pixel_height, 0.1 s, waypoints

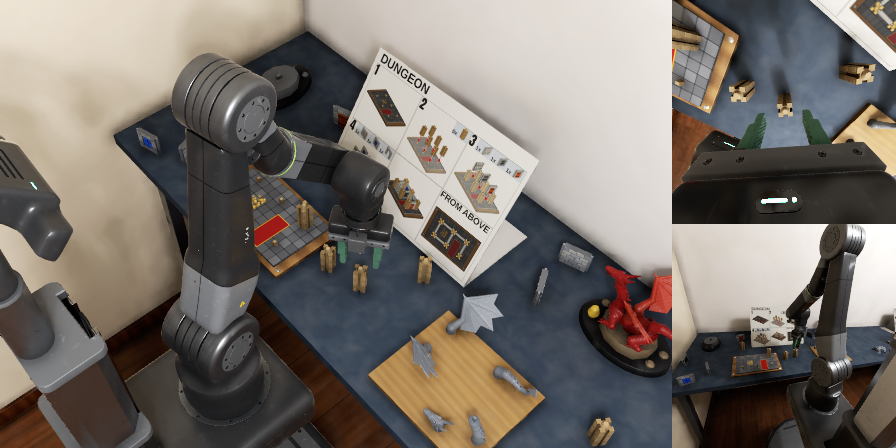R 36 1173 837, 0 100 0, 98 0 -21, 52. Base. Camera 1271, -1 79 62, 100 1 0

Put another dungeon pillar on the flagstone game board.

R360258096500499499500 B500500500
